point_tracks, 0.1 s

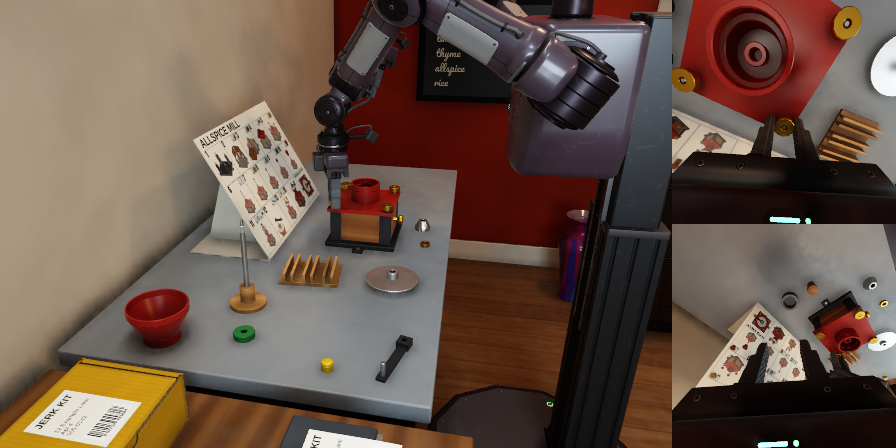R 75 -345 1421, -27 93 25, 65 36 -67, 40. L -4 -52 1239, 2 92 40, 17 39 -90, 23. Base. Camera 553, -1 -92 -40
0: (377.1, 43.0, 1.391)
1: (356.0, 87.6, 1.441)
2: (372.0, 92.2, 1.401)
10: (332.4, 148.4, 1.191)
11: (334.9, 203.4, 1.220)
12: (331.8, 196.6, 1.259)
base: (0.000, 0.000, 0.000)

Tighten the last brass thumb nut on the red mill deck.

0: (377.0, 42.9, 1.391)
1: (356.0, 87.6, 1.440)
2: (372.0, 92.3, 1.400)
10: (332.5, 148.3, 1.191)
11: (333.6, 201.5, 1.230)
12: (333.4, 198.3, 1.248)
